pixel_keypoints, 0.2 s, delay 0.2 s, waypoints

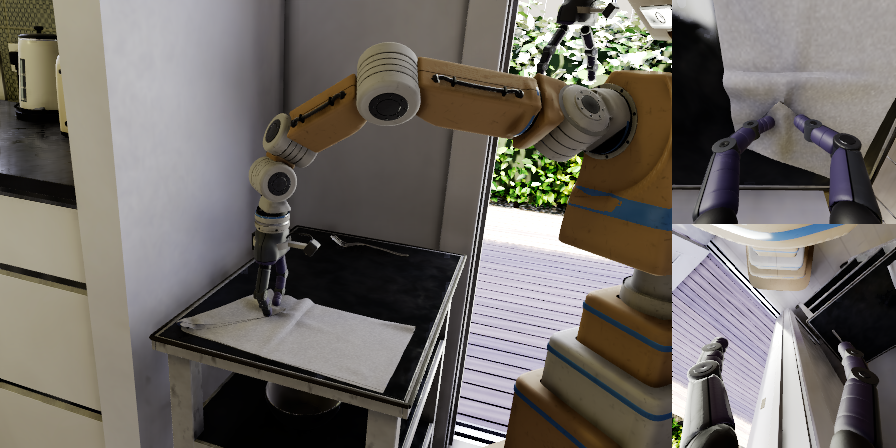R 477 -310 1134, -5 94 34, -91 10 -41, 126, tips 0 -74 146, 0 74 147. L -117 145 999, -4 94 34, -30 32 -90, 22, tips 0 20 146, 0 -19 146. Camera 1182, 5 -94 -34

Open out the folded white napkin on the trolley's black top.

R739185500753277500701276500 L436525499432622502439609497t500498500i500502500
